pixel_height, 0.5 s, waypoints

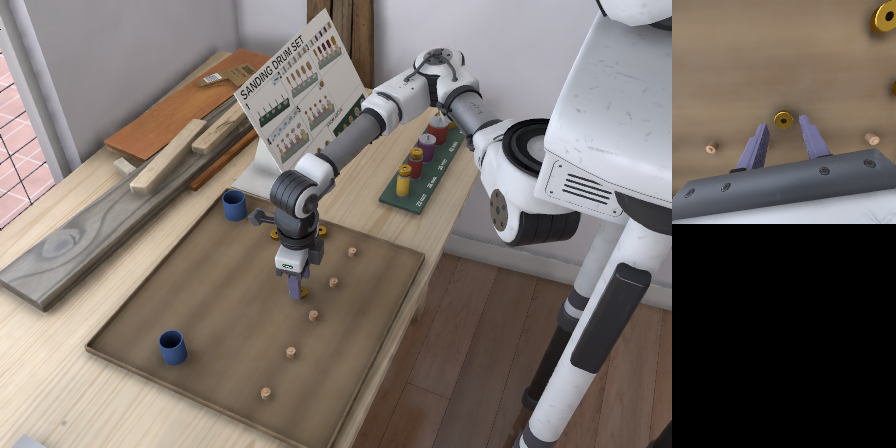R -59 906 761, 0 100 0, 27 0 96, 43. Base. Camera 952, 1 70 71, 100 -1 0

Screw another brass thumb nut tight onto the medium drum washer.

R299289022500500500490
